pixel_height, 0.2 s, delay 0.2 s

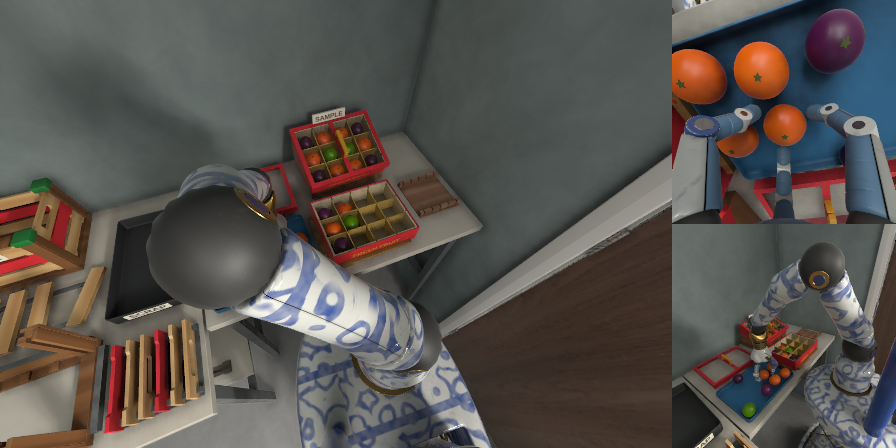R -163 635 347, 0 100 0, -92 1 40, 59, tips 0 -38 146, 32 19 147, -33 19 146. Base. Head -16 56. Camera 671, 0 83 56, 100 0 0

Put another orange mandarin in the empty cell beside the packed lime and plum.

R276247036500500500488t500508500i492495499m506496500 B500500500
